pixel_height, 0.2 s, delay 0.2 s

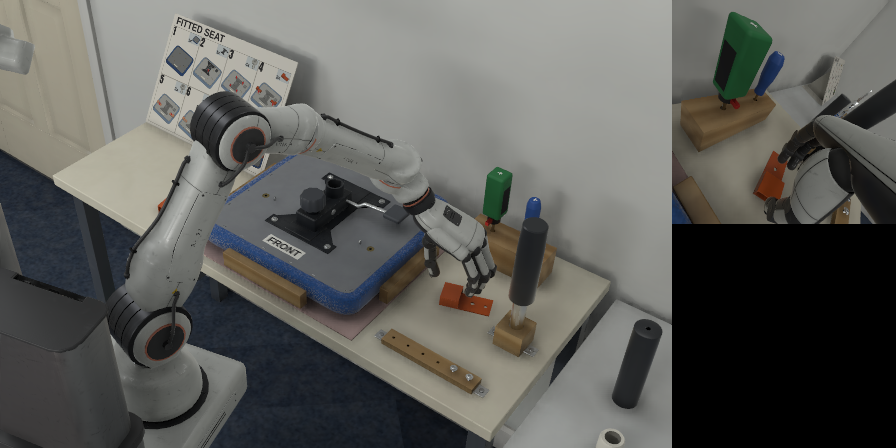R 250 1228 1324, 0 100 1, 95 0 -31, 59, tips 21 27 177, 30 106 179, 6 106 178, -18 107 173, -39 110 155. Base. Camera 1298, 0 64 77, 100 0 0

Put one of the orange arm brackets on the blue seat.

R453276061500500500501t501500500i500500500r500500500l500500500 B500500500
